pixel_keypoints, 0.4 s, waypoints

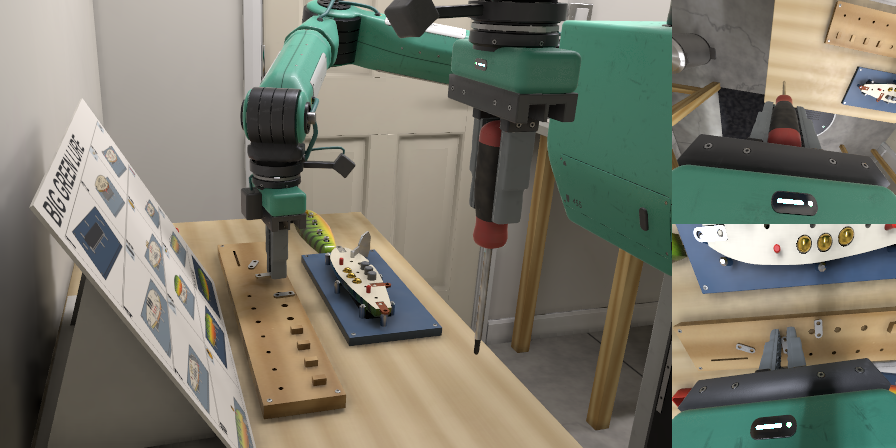R -82 59 903, -3 94 34, 37 32 -87, 9. L 127 -19 526, -3 94 34, -26 -33 90, 29. Base. Camera 387, 3 -94 -34

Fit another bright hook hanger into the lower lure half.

R440420494438542493443552497 L675232500646452491669473509 B500500500
